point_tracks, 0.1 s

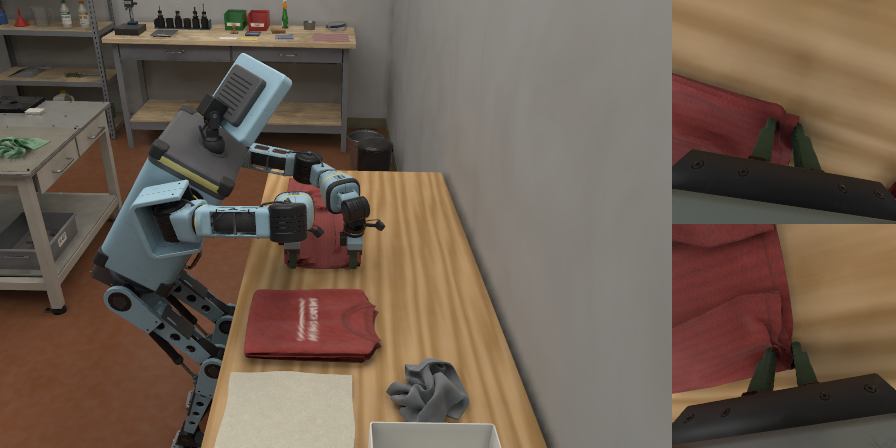R -139 122 1857, -3 81 58, 2 58 -81, 24. L 55 124 1863, -2 81 59, 2 59 -81, 23. Base. Camera 1041, 2 -87 -49
0: (291.6, 230.7, 1.787)
1: (292.4, 256.2, 1.875)
2: (291.9, 264.9, 1.839)
10: (353.3, 231.4, 1.793)
11: (352.3, 265.3, 1.846)
12: (351.6, 256.8, 1.881)
base: (0.000, 0.000, 0.000)

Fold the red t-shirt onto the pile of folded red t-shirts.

0: (291.8, 230.6, 1.791)
1: (292.5, 256.8, 1.876)
2: (292.1, 264.0, 1.846)
10: (353.5, 231.6, 1.798)
11: (352.3, 264.5, 1.854)
12: (351.7, 257.7, 1.882)
